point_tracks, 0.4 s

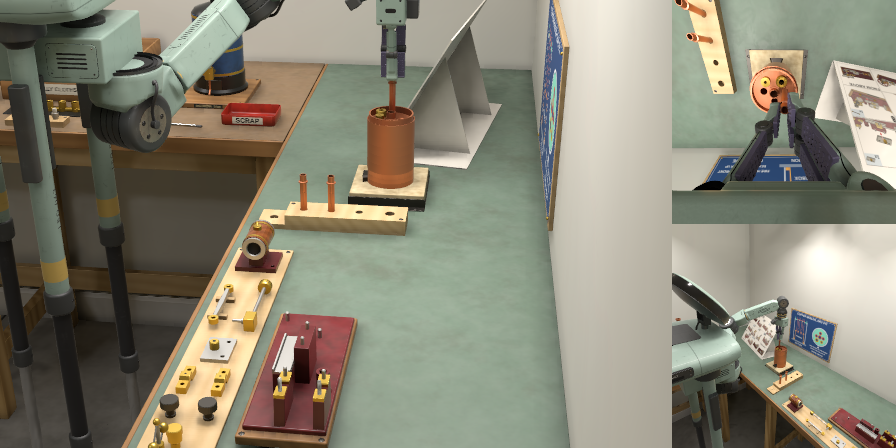R 104 -284 1857, 2 90 44, 14 -44 89, 8. Camera 783, -1 -90 -43
0: (391.9, 4.2, 1.804)
1: (390.8, 71.1, 1.845)
2: (392.2, 66.4, 1.870)

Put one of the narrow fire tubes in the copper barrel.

0: (391.6, 26.6, 1.823)
1: (390.7, 91.7, 1.867)
2: (391.7, 88.2, 1.885)
